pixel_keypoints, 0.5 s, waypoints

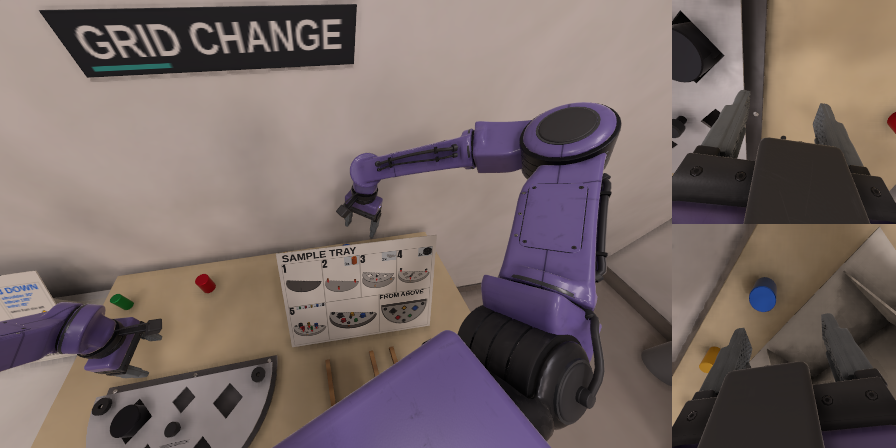R 76 8 702, 1 67 75, 86 38 -35, 74. L -459 318 548, 0 66 75, -11 -74 66, 68. Base. Camera 734, 0 -66 -75

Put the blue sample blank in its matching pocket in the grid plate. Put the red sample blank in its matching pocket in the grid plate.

R513494635499520617522536623 L331560748358572703348612724 B500500500
